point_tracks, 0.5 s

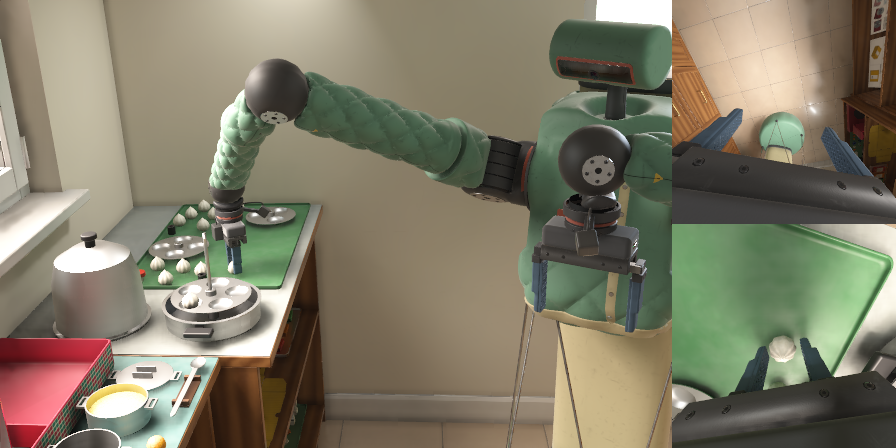R -252 101 1989, 5 93 36, 38 32 -87, 44. L 329 115 1061, 5 93 36, -84 -16 52, 110. Base. Camera 830, -5 -93 -36
0: (229.1, 218.7, 1.946)
1: (230.2, 259.1, 2.017)
2: (237.2, 268.5, 1.961)
10: (589.3, 226.0, 1.018)
11: (535.8, 299.9, 1.095)
12: (634.0, 320.9, 1.027)
base: (0.000, 0.000, 0.000)

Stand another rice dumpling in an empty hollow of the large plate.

0: (229.8, 219.5, 1.948)
1: (231.0, 260.3, 2.016)
2: (237.3, 268.8, 1.966)
10: (589.6, 226.2, 1.018)
11: (536.0, 300.0, 1.095)
12: (634.3, 321.2, 1.027)
